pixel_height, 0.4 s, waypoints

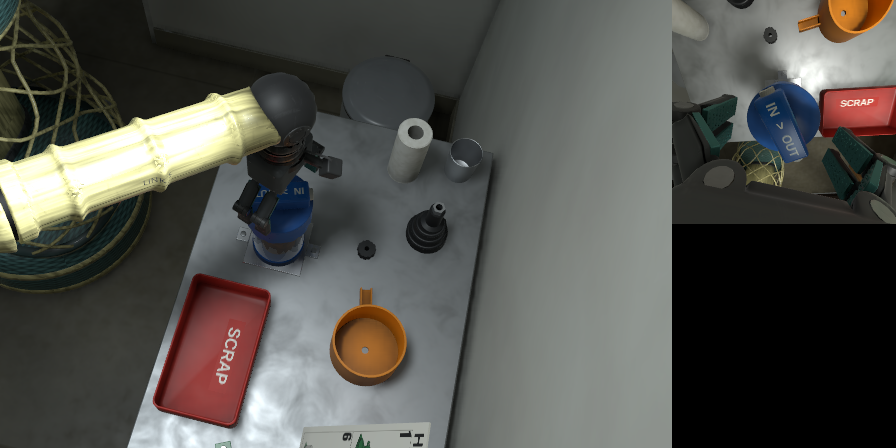R -9 1007 477, 0 100 0, -55 0 -83, 112. Base. Camera 1213, 7 92 39, 100 -7 0

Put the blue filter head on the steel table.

R278191208500597500501 B500500501
